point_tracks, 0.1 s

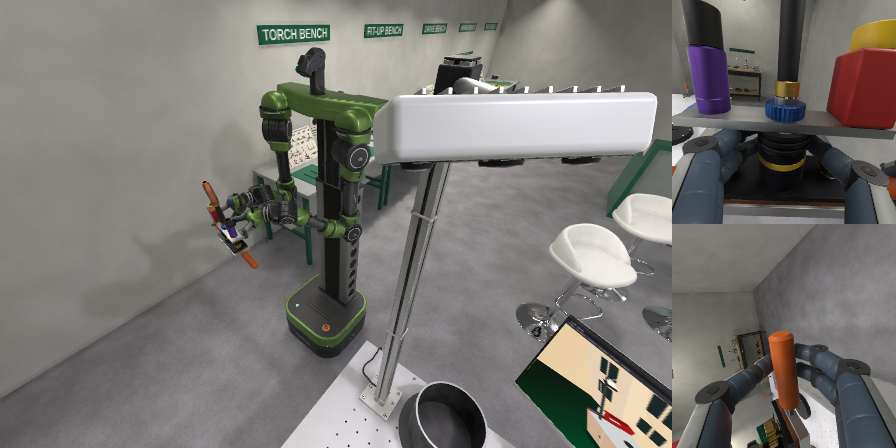R -487 4 1156, -65 75 -15, 37 48 80, 16, tips 0 -16 145, 12 16 146, -12 17 146. L -402 32 1043, -74 50 -45, -66 -46 59, 39, tips 0 27 144, 12 -29 147, -12 -28 146. Base. Camera 1866, 1 -81 -59
0: (237.3, 202.5, 1.174)
1: (213.9, 221.8, 1.142)
2: (220.0, 225.9, 1.171)
3: (0.000, -0.016, 0.145)
4: (0.012, 0.016, 0.146)
5: (-0.012, 0.017, 0.146)
10: (255.2, 215.9, 1.097)
11: (223.7, 227.7, 1.060)
12: (230.6, 235.3, 1.025)
13: (0.000, 0.027, 0.144)
14: (0.012, -0.029, 0.147)
15: (-0.012, -0.028, 0.146)
base: (0.000, 0.000, 0.000)

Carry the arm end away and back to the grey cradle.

0: (237.3, 202.5, 1.174)
1: (215.2, 222.7, 1.148)
2: (218.8, 225.1, 1.165)
3: (0.000, 0.013, 0.129)
4: (0.012, -0.008, 0.135)
5: (-0.012, -0.010, 0.133)
10: (255.1, 215.4, 1.095)
11: (224.4, 228.1, 1.053)
12: (229.6, 233.9, 1.028)
13: (0.000, -0.003, 0.130)
14: (0.012, -0.003, 0.138)
15: (-0.012, -0.001, 0.137)
base: (0.047, -0.003, -0.001)
